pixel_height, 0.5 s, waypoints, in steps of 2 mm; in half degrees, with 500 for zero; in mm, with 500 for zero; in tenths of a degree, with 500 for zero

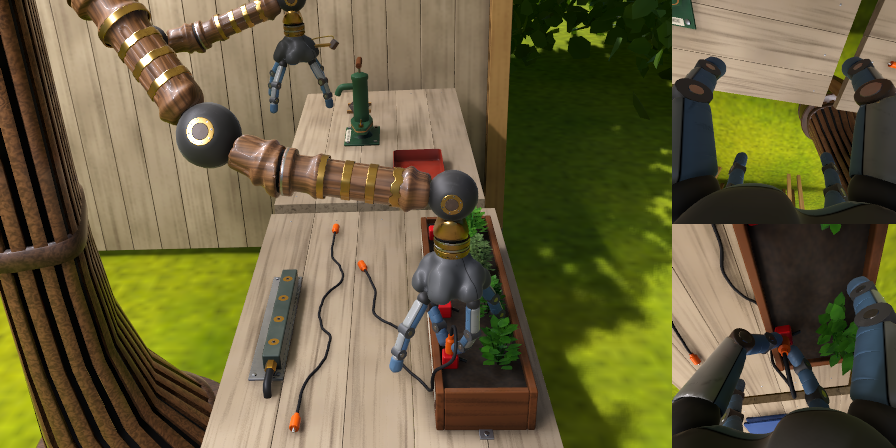R 154 806 1092, -1 100 -3, 51 -2 -86, 12, tips 0 -17 179, 116 0 177, 3 14 177, -116 0 177. L -145 664 2117, 0 100 0, 78 0 -63, 195, tips 0 110 179, 110 0 179, 0 -110 179, -110 0 179. Base. Camera 1731, -3 46 89, 100 6 0

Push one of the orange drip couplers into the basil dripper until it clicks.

R450341462498500500514t500492500i512500494m499508501r489500495 L299096533500500500500 B500500499
